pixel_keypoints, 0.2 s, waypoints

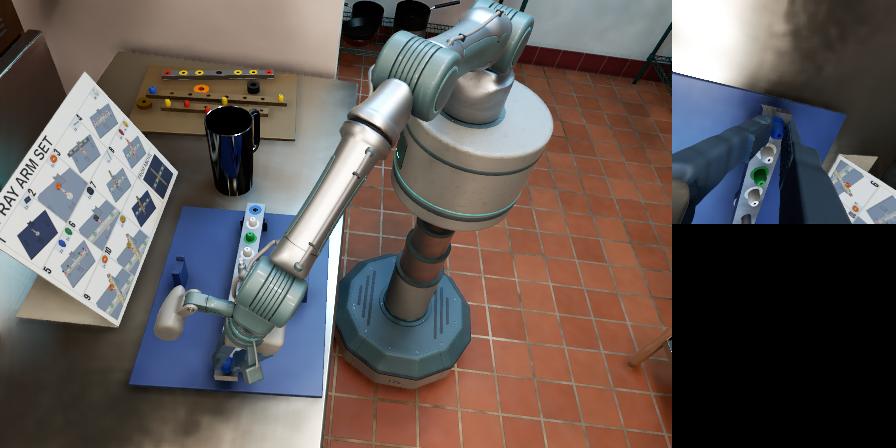R -193 230 846, -43 56 71, -90 -29 -32, 15. Base. Camera 1777, 10 -64 -76

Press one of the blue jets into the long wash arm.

R408660505395704502380700506
